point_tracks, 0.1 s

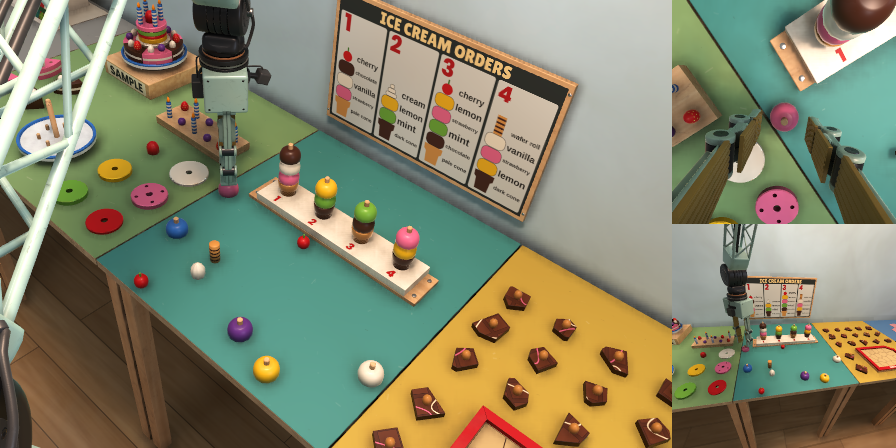R -227 -124 1305, -9 73 67, 17 68 -72, 59. Camera 883, 9 -73 -67
0: (225.0, 115.1, 1.224)
1: (225.9, 152.7, 1.333)
2: (227.6, 175.5, 1.277)

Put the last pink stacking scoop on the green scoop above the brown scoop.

0: (225.7, 123.3, 1.236)
1: (226.4, 159.7, 1.345)
2: (228.1, 182.8, 1.289)
